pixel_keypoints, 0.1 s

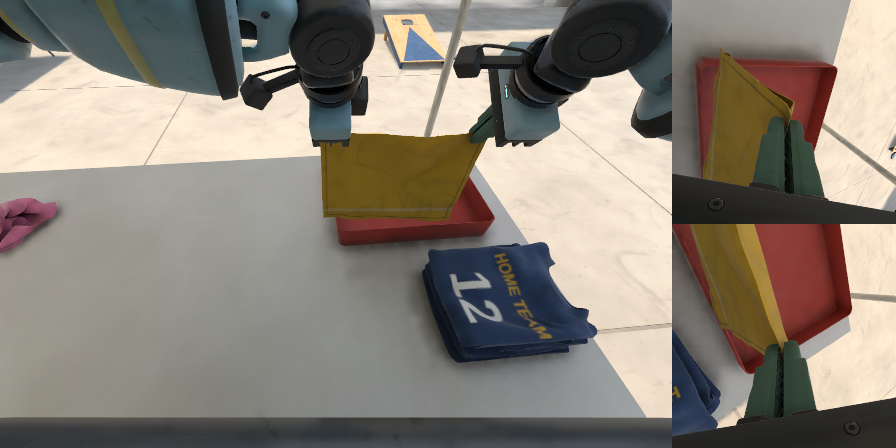R 227 -144 425, -1 14 99, -2 -99 14, 3. L -7 -144 424, 0 14 99, -1 -99 14, 3. Base. Head 0 50. Camera 529, 0 -64 -77

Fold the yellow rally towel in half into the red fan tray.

R696290499642376498639352500 L492290499494352500494376499 B502479499
